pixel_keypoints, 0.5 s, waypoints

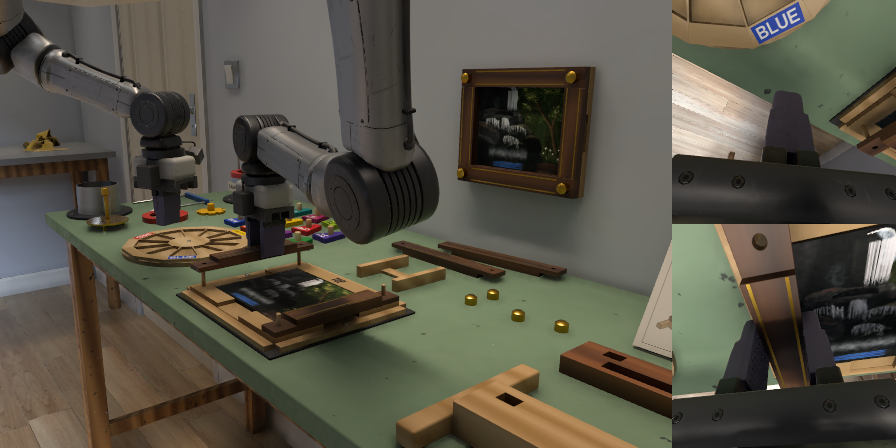R -114 35 967, 1 98 22, 61 17 -77, 31. L -286 -12 1021, 1 97 23, 88 11 -47, 0. Base. Camera 325, 0 -97 -23

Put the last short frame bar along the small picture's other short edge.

R426430506422535502435543511 L327383500337489500328487500 B500500500
